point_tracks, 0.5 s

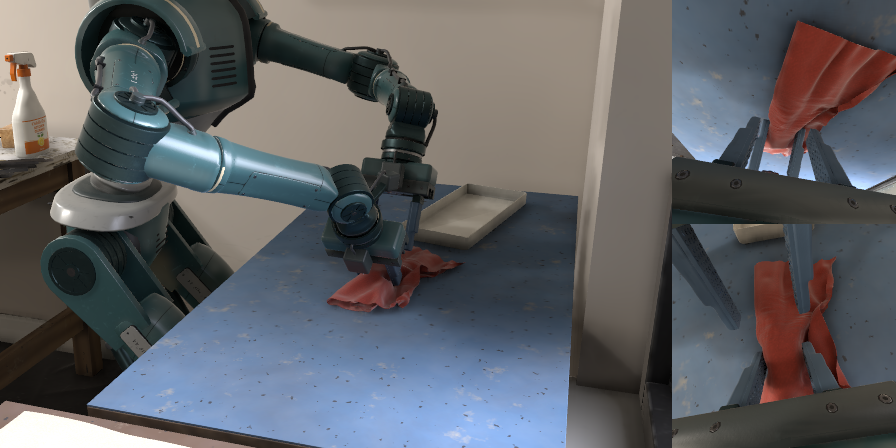R 65 75 1211, 25 55 80, 92 13 -38, 43. L 80 24 1240, -18 98 -8, 92 14 -36, 56. Base. Camera 475, 1 -95 -32
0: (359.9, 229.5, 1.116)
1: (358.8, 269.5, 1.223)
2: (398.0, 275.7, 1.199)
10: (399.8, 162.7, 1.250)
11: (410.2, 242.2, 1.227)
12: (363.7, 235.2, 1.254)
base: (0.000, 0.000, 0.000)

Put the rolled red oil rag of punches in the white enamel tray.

0: (359.9, 229.5, 1.116)
1: (361.3, 269.9, 1.222)
2: (395.3, 275.3, 1.201)
10: (399.3, 181.0, 1.258)
11: (409.5, 260.3, 1.235)
12: (363.3, 252.9, 1.262)
